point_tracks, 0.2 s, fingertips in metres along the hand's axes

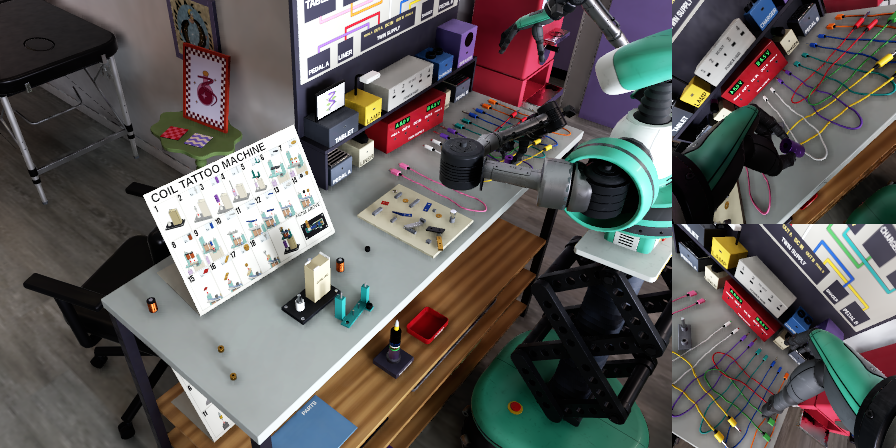R 536 -491 1742, 0 77 64, -85 -33 40, 96, tips 15 -12 123, 21 106 124, 4 106 125, -13 107 122, -28 104 102. L 489 -187 1708, -2 74 67, 56 56 -61, 10, tips 15 -29 124, 16 -63 125, 7 -45 63, -10 -43 56, -22 -42 51. Base. Camera 1950, 0 -76 -65
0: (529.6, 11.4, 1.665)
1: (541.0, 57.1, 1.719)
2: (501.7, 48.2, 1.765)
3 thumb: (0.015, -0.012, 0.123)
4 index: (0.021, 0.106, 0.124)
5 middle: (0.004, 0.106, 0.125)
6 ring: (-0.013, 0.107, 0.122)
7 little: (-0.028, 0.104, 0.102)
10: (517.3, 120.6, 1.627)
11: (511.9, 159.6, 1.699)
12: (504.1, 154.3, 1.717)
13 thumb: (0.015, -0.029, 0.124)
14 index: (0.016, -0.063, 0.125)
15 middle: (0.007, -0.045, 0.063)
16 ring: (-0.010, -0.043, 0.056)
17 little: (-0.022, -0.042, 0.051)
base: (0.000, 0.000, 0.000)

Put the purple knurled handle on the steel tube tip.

0: (529.5, 11.3, 1.664)
1: (540.9, 57.1, 1.718)
2: (501.6, 48.2, 1.764)
10: (508.5, 118.3, 1.588)
11: (502.1, 157.5, 1.662)
12: (496.7, 154.0, 1.674)
13 thumb: (0.017, -0.044, 0.120)
14 index: (0.018, -0.049, 0.121)
16 ring: (-0.010, -0.044, 0.055)
17 little: (-0.021, -0.042, 0.051)
